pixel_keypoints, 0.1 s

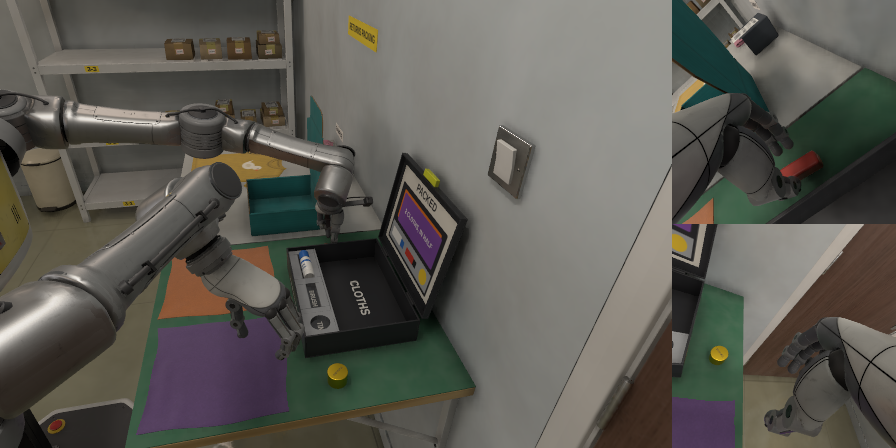R -110 171 659, -2 84 53, 95 18 -24, 57, tips 13 14 134, 25 87 136, 6 88 135, -11 88 131. L -9 37 1168, -1 86 51, 14 50 -85, 35, tips 14 -25 134, 25 -76 136, 7 -76 135, -11 -43 72. Base. Camera 701, 2 -85 -53

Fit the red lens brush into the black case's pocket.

R423573500405653501452671499t500500500i500500500m500500500r500500500 L496468506497534503495516509t500500500i500500500m500500500r500500500 B500500500
